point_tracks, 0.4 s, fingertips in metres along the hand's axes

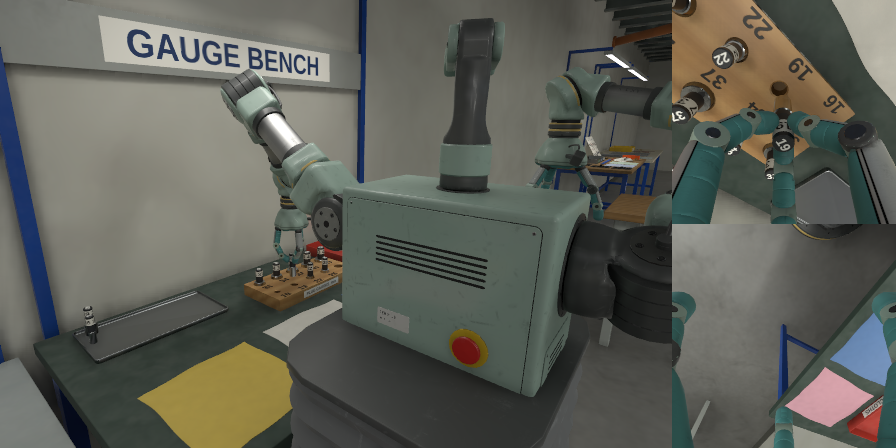R 467 -34 853, 0 97 26, -75 -17 63, 142, tips 0 -82 147, 71 41 147, -71 41 147. L -125 97 1145, 0 97 26, 56 21 -80, 10, tips 0 12 146, 11 -7 146, -12 -8 146. Base. Camera 1372, 0 -97 -26
0: (560.5, 150.5, 0.822)
1: (596.6, 212.9, 0.802)
2: (513.2, 202.0, 0.905)
3 thumb: (0.000, -0.082, 0.147)
4 index: (0.071, 0.041, 0.147)
5 middle: (-0.071, 0.041, 0.147)
10: (290.4, 216.2, 1.115)
11: (294.2, 258.1, 1.133)
12: (289.3, 255.1, 1.157)
13 thumb: (0.000, 0.012, 0.146)
14 index: (0.011, -0.007, 0.146)
15 middle: (-0.012, -0.008, 0.146)
base: (0.000, 0.000, 0.000)

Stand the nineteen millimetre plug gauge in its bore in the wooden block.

0: (560.2, 150.4, 0.822)
1: (596.4, 212.7, 0.801)
2: (513.0, 201.9, 0.904)
10: (292.1, 222.1, 1.123)
11: (296.3, 263.7, 1.141)
12: (290.9, 260.3, 1.168)
13 thumb: (0.000, -0.010, 0.133)
14 index: (-0.015, 0.008, 0.126)
15 middle: (0.015, 0.009, 0.125)
